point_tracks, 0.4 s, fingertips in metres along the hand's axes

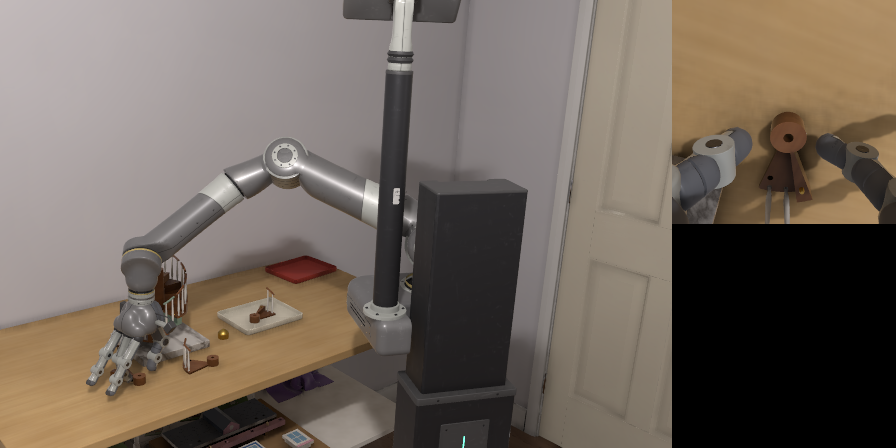R -465 342 1718, -10 95 30, -55 20 -81, 50, tips 0 -37 176, 30 111 168, 0 36 178, -30 114 166. Base. Camera 873, 4 -96 -29
0: (139.8, 321.2, 1.682)
1: (150.0, 362.0, 1.746)
2: (127.5, 372.6, 1.690)
3 thumb: (0.000, -0.037, 0.176)
4 index: (0.030, 0.111, 0.168)
5 middle: (0.000, 0.036, 0.178)
6 ring: (-0.030, 0.114, 0.166)
base: (0.000, 0.000, 0.000)

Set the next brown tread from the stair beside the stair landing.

0: (146.0, 278.6, 1.700)
1: (158.1, 320.9, 1.763)
2: (132.9, 329.5, 1.708)
3 thumb: (0.000, -0.039, 0.176)
4 index: (0.030, 0.120, 0.161)
5 middle: (0.000, 0.037, 0.178)
6 ring: (-0.030, 0.121, 0.160)
